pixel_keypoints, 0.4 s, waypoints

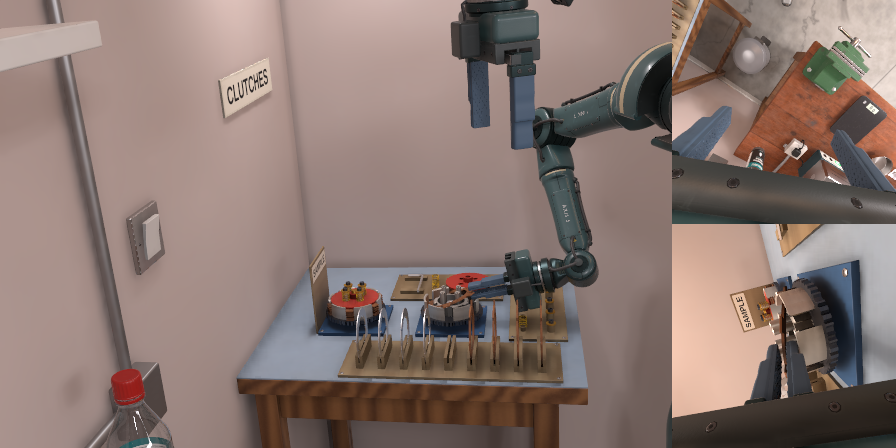R 280 133 1614, -92 22 31, 31 92 25, 8. L 175 -105 861, 9 95 31, 18 29 -94, 110. Base. Camera 724, -9 -95 -31

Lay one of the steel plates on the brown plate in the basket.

R700565496640585499646606499 L658181500
